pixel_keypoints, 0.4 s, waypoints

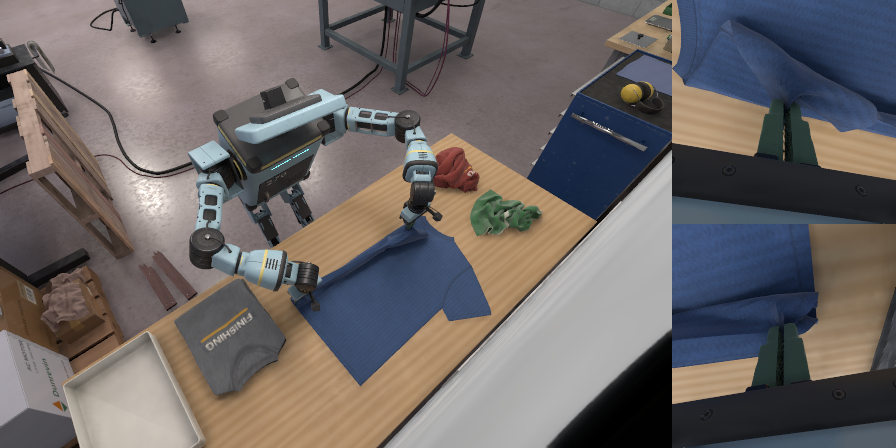R -118 251 1237, -14 43 89, -77 52 -37, 3. L 290 4 1340, -2 55 84, -77 52 -36, 4. Base. Camera 1207, -3 -60 -80

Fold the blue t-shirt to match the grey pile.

R463576499465593495462596498 L574456488565483492567482489 B500500500
